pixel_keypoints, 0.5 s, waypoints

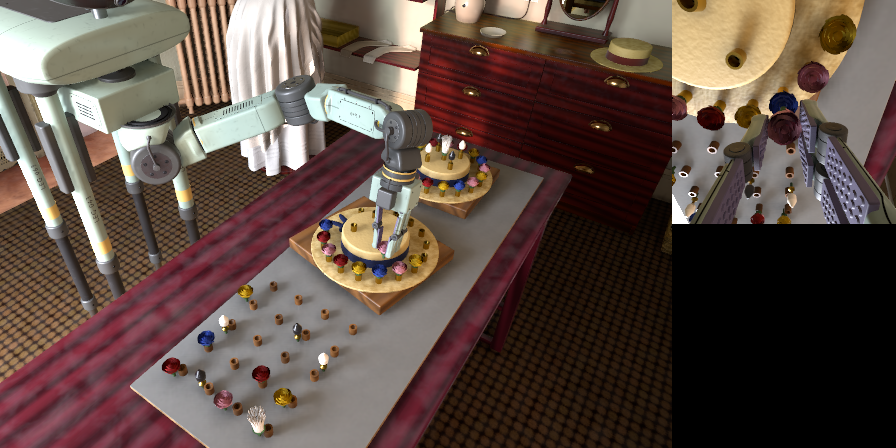R 102 38 1034, -11 86 51, 83 36 -43, 25. Base. Camera 1639, 1 -78 -63

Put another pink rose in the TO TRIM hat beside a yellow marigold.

R598429546580501540597508546 B500500500
